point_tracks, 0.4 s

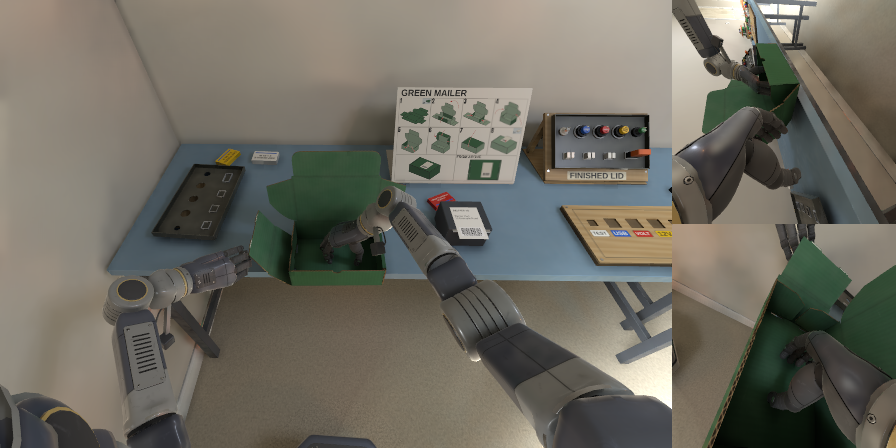R 18 97 827, 0 69 72, -99 -12 12, 56, tips 15 10 125, 22 81 125, 5 81 124, -13 83 122, -27 86 109. L -261 101 737, -9 -17 98, -99 10 -8, 59, tips 15 -10 124, 21 -83 126, 4 -83 126, -12 -84 121, -28 -86 109. Base. Camera 1504, 0 -66 -75
0: (342.4, 228.8, 0.740)
1: (355.7, 260.9, 0.822)
2: (328.1, 257.1, 0.832)
3: (0.015, 0.010, 0.125)
4: (0.022, 0.081, 0.125)
5: (0.005, 0.081, 0.124)
6: (-0.013, 0.083, 0.122)
7: (-0.027, 0.086, 0.109)
10: (211.9, 282.8, 0.620)
11: (210.1, 266.6, 0.734)
12: (243.4, 263.1, 0.741)
13: (0.015, -0.010, 0.124)
14: (0.021, -0.083, 0.126)
15: (0.004, -0.083, 0.126)
16: (-0.012, -0.084, 0.121)
17: (-0.028, -0.086, 0.109)
base: (0.000, 0.000, 0.000)

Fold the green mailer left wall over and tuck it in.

0: (342.0, 233.0, 0.751)
1: (358.3, 264.6, 0.830)
2: (328.1, 261.1, 0.843)
4: (0.019, 0.088, 0.126)
5: (0.003, 0.090, 0.127)
6: (-0.012, 0.084, 0.122)
10: (234.0, 265.0, 0.630)
11: (233.9, 246.6, 0.747)
12: (266.2, 246.8, 0.746)
14: (0.021, -0.084, 0.126)
15: (0.004, -0.084, 0.126)
16: (-0.013, -0.085, 0.122)
